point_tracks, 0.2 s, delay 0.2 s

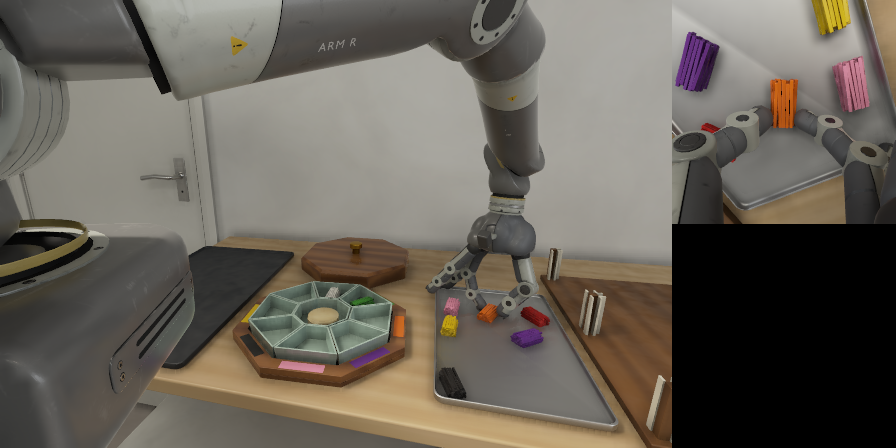R 299 150 710, -6 98 18, -71 -17 68, 20, tips 0 -23 176, 30 113 167, 0 20 178, -30 108 170. Base. Camera 1193, -2 -96 -27
0: (500.1, 240.5, 0.688)
1: (501.5, 304.6, 0.696)
2: (481.0, 298.1, 0.723)
3: (0.000, -0.023, 0.176)
4: (0.030, 0.113, 0.167)
5: (0.000, 0.020, 0.178)
6: (-0.030, 0.108, 0.170)
base: (0.000, 0.000, 0.000)

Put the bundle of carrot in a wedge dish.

0: (480.0, 221.6, 0.661)
1: (474.9, 287.0, 0.676)
2: (463.8, 282.2, 0.697)
3: (0.000, -0.017, 0.174)
4: (0.030, 0.112, 0.168)
5: (0.000, 0.012, 0.176)
6: (-0.030, 0.113, 0.166)
